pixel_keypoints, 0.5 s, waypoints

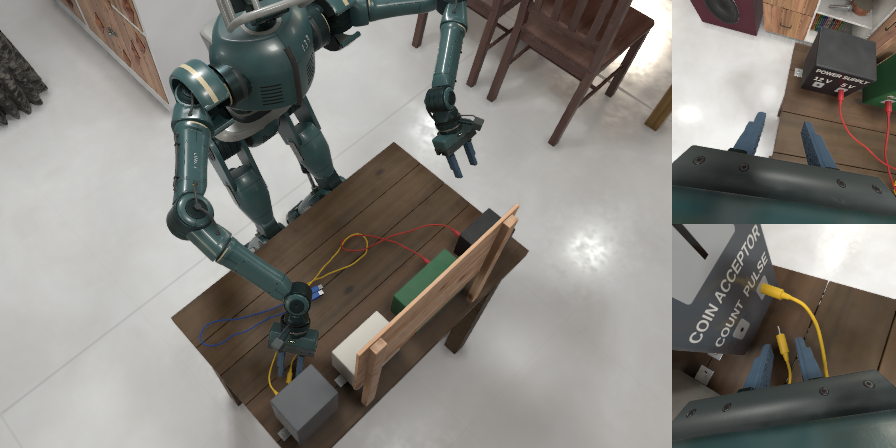R -111 357 1444, -12 90 41, -98 -18 10, 32. L 348 -153 1613, 41 77 48, -73 60 -34, 50. Base. Camera 2246, 0 -50 -87

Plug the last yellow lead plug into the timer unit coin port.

R456661498464724499443721497 B500500500
